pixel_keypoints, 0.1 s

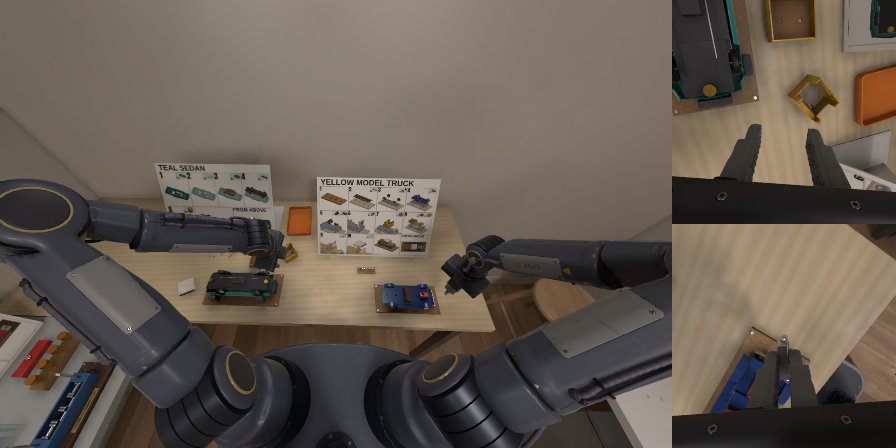R 359 199 721, 3 59 81, 57 65 -50, 9. L -186 108 748, 1 35 94, 20 -92 34, 41. Base. Camera 1583, 0 -63 -78

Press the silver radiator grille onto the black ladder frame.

R625569500606591494613597504 L431535500 B500500500
